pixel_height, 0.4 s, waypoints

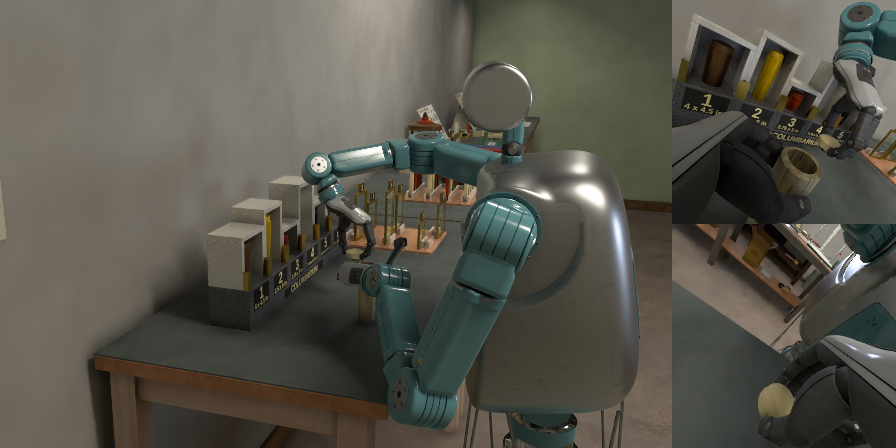R 53 489 1656, 0 100 0, 86 0 -51, 36, tips 15 21 124, 21 72 125, 4 72 125. L 74 509 1533, 31 37 87, 94 0 -34, 39, tips 15 -18 124, 21 -72 126, 4 -73 125. Base. Camera 612, 0 25 97, 100 -1 0

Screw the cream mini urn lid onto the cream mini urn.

R351242153500464500485t501516497i500490498m500495499 L366266127499499501485t501484497i500512498m500505499 B500500500
